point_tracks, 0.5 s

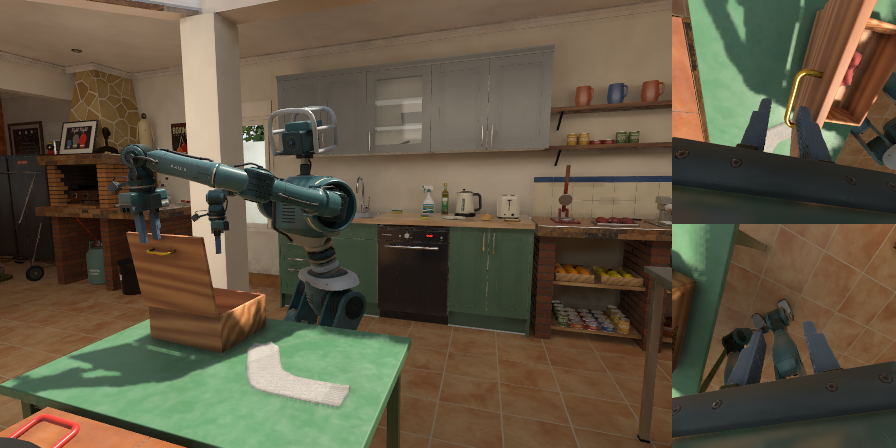R -473 103 1566, 1 99 13, -30 -12 95, 43. L -490 33 1024, 5 98 20, 42 -20 88, 29. Base. Camera 498, -1 -99 -13
0: (215.9, 219.0, 1.551)
1: (217.5, 250.0, 1.536)
2: (217.4, 247.2, 1.596)
10: (142.1, 190.3, 1.000)
11: (156.6, 233.6, 1.046)
12: (140.9, 237.9, 1.003)
base: (0.000, 0.000, 0.000)

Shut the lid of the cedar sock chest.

0: (215.9, 219.0, 1.550)
1: (217.5, 250.0, 1.536)
2: (217.3, 247.2, 1.595)
10: (145.3, 208.3, 1.008)
11: (160.6, 249.6, 1.057)
12: (147.3, 254.8, 1.019)
